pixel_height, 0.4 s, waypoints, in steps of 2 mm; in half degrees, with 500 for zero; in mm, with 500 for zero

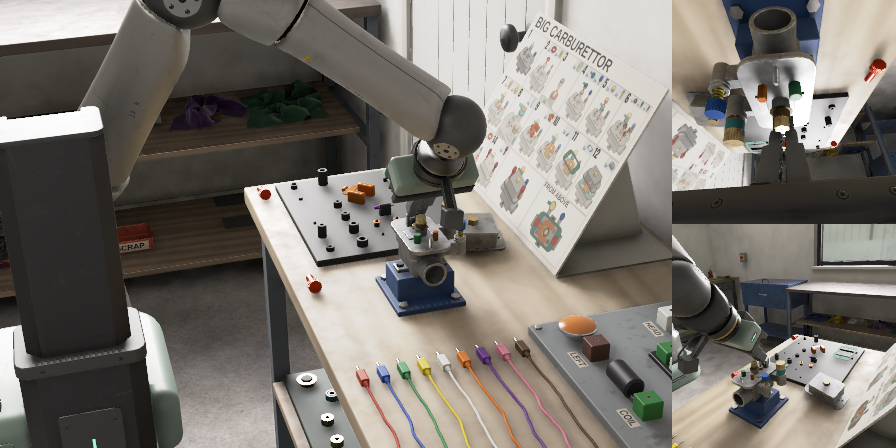R 89 668 1410, -17 76 62, -96 0 -27, 3. Camera 1649, -2 44 90, 100 3 0

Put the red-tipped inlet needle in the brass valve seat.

R416208488499500501501
